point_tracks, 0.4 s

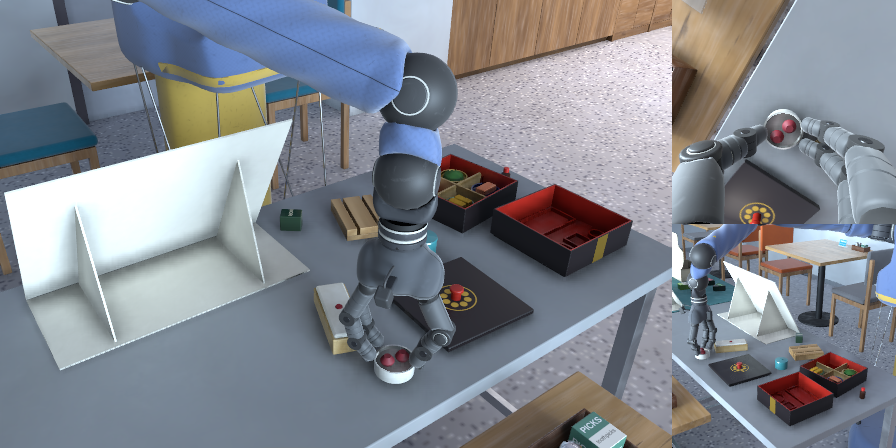R 80 169 893, 0 85 53, -91 -22 34, 43, tips 0 -33 177, 15 32 178, -15 32 178. Camera 653, 0 -85 -52
0: (398.6, 275.6, 0.829)
1: (415.7, 352.9, 0.882)
2: (372.4, 340.1, 0.903)
3: (0.000, -0.033, 0.177)
4: (0.015, 0.032, 0.178)
5: (-0.015, 0.032, 0.178)

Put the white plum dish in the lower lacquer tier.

0: (398.5, 275.4, 0.829)
1: (406.6, 350.1, 0.886)
2: (381.1, 342.5, 0.899)
3: (0.000, -0.026, 0.177)
4: (0.015, 0.025, 0.178)
5: (-0.015, 0.024, 0.178)
